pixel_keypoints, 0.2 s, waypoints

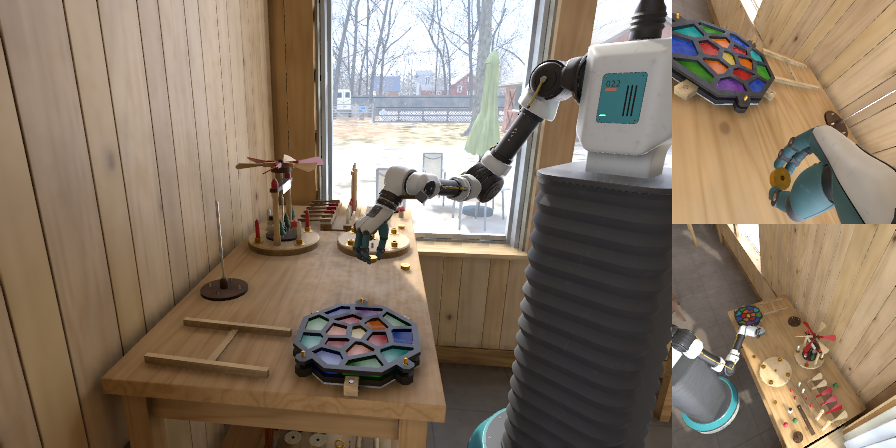R 97 88 1114, 1 96 29, -83 17 -53, 20, tips 15 29 124, 24 64 125, 6 65 125, -10 43 56, -22 42 51. Base. Camera 489, 0 -96 -29

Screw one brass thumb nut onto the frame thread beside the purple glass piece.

R535487472537551471530555475t501510497i499496499m500494498r500500500l500500500 B500500500
